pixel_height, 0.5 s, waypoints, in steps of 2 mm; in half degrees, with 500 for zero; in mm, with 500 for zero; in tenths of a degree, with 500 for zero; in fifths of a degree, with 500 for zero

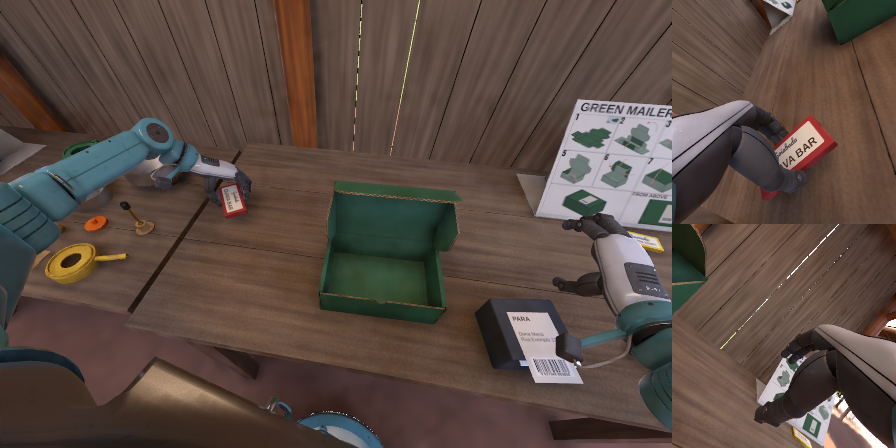R 376 354 233, 17 74 65, 19 -67 72, 78, tips 15 0 124, 21 93 125, 4 94 125. L -281 491 505, 0 100 0, -91 0 -41, 51, tips 15 -14 124, 21 -79 125, 4 -80 125. Base. Head 20 50. Camera 1334, 0 76 64, 100 0 0

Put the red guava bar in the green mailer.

R567253490500500500500t500500500m500500500 L231197422500500500485t500490499i500508499m500503500 B530355618
